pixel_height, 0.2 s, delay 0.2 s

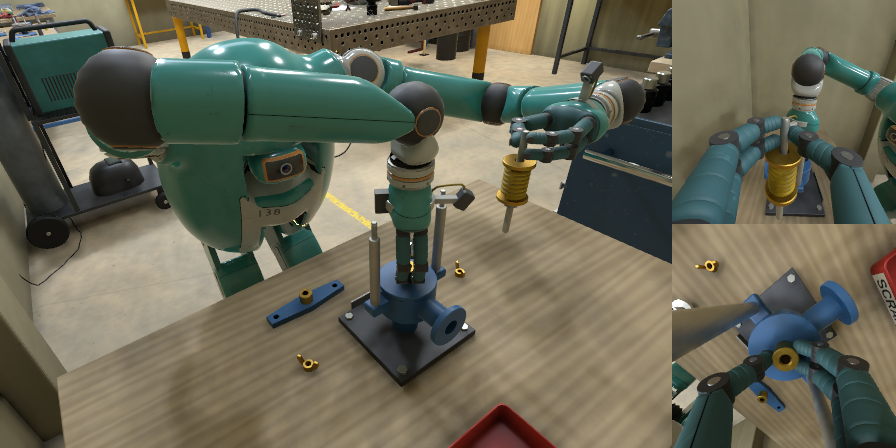R 80 404 470, 0 100 0, -1 0 -100, 18, tips 0 -18 145, 12 18 146, -12 16 146. L 245 239 524, -83 1 -56, -56 -1 83, 5, tips 0 12 145, 12 -10 146, -12 -10 147. Base. Camera 536, -4 56 83, 100 6 0

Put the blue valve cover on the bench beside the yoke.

R404247165500500500485t500520492i500486495m500486495 L526141298500500500495t500490495i500508497m500509496 B500500500
